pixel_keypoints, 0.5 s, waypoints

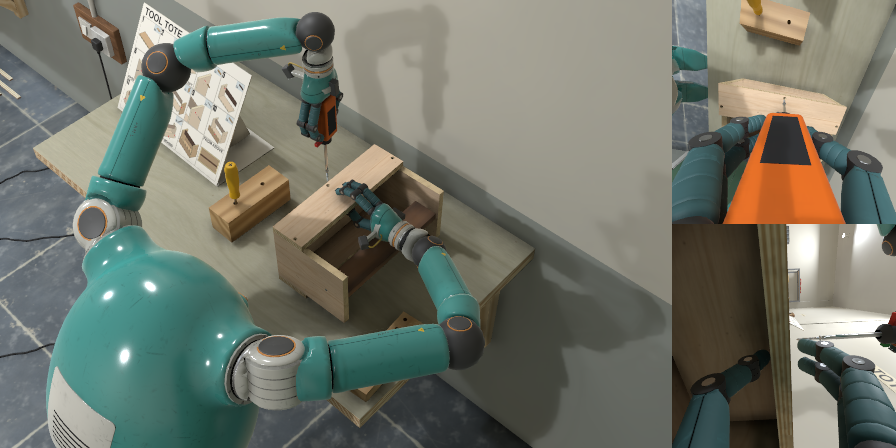R 20 -58 1943, -73 -51 45, -2 -65 -76, 29, tips 0 -24 146, 12 23 146, -12 23 146. L -26 -200 1826, 5 66 75, 57 -64 52, 35, tips 0 26 144, 12 -26 146, -12 -26 146. Base. Camera 1605, -3 -65 -76

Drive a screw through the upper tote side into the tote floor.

R550501500508472501508447499t500499500i500500500m500500500 L483289504492349501481365506t500464483i500528490m500530488
